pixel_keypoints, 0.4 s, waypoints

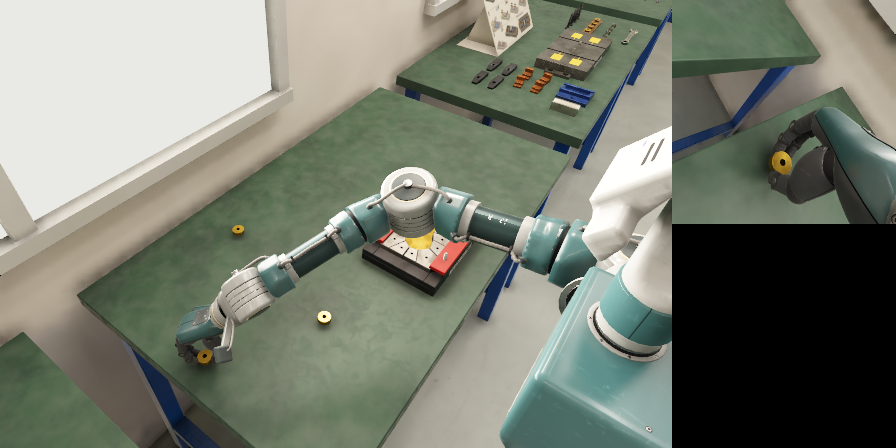R -258 260 926, -2 72 69, -99 -9 6, 22, tips 15 28 124, 23 64 125, 6 66 125, -10 42 57, -22 41 52. Base. Camera 1696, 2 -72 -69

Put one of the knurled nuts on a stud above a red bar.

R376604473393663476379661475t503525492i498488496m499488495r500500500l500500500 B500500500
